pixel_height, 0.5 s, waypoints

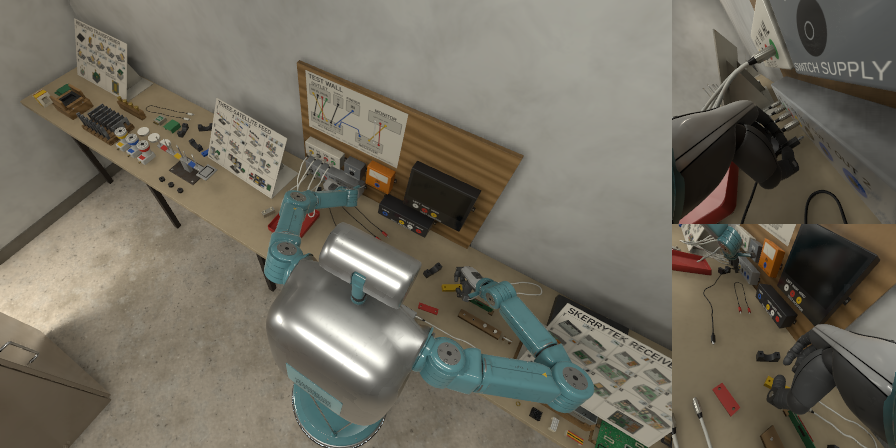R 424 1237 533, -26 97 1, 3 0 100, 10, tips 18 29 106, 18 65 108, 6 43 74. L -6 1371 1046, 4 92 38, 78 21 -59, 0, tips 19 -35 107, 19 -55 108, 7 -45 63. Base. Camera 1418, 0 84 54, 100 -1 0

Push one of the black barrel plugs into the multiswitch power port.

R455285181500501500501t500500500i500500500m500500500 L333190046500500500499t501491496i502509494m500500500 B499500500
